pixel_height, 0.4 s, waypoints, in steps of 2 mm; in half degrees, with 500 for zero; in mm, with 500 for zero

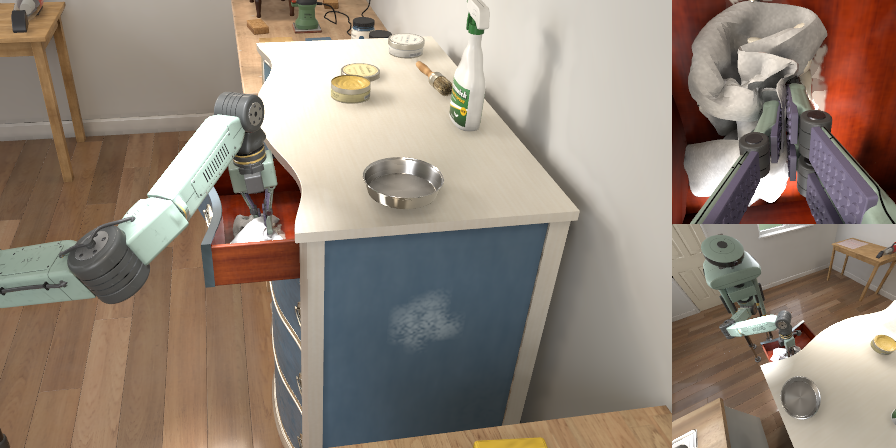R -131 763 1134, 14 99 2, 98 -14 16, 3. Camera 1780, 1 56 83, 100 -2 0

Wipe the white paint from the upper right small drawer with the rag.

R261187549502500490502
